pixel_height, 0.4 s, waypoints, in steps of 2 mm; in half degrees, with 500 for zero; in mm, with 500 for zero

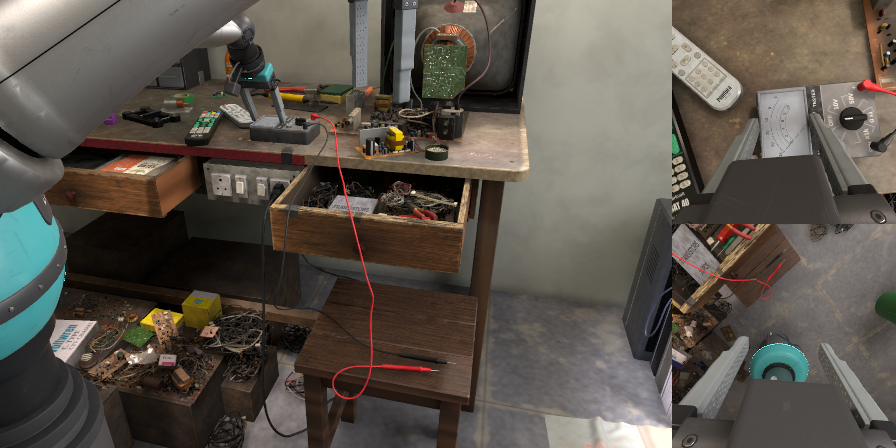R 48 148 636, 0 100 0, 48 0 -88, 80. L -163 342 1179, 14 88 45, 96 0 -29, 57. Camera 1108, -1 47 88, 100 2 0

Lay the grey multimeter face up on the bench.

R379083480500500500500 L267115383500500501513
